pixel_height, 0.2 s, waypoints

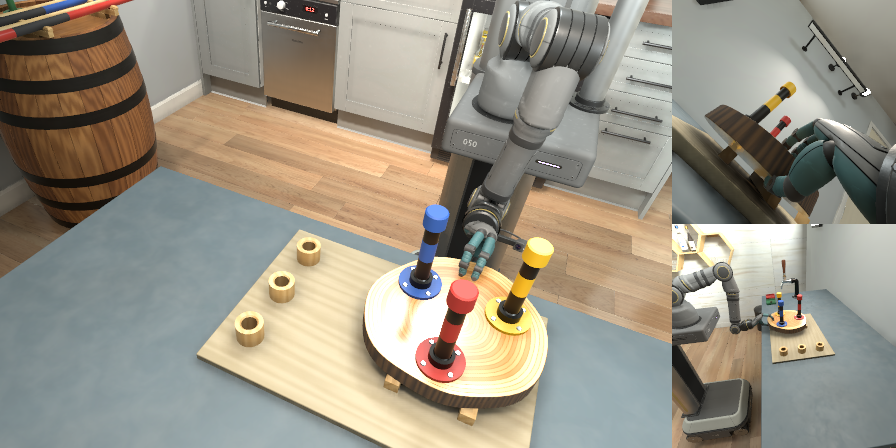R 241 522 505, -38 46 -80, -19 -89 -42, 29, tips 12 17 103, 17 59 104, -2 60 104. Base. Camera 577, 4 64 76, 100 -6 0

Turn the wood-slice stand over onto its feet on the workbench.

R474264071509500494485t503539483i500477491m506477489 B500500500
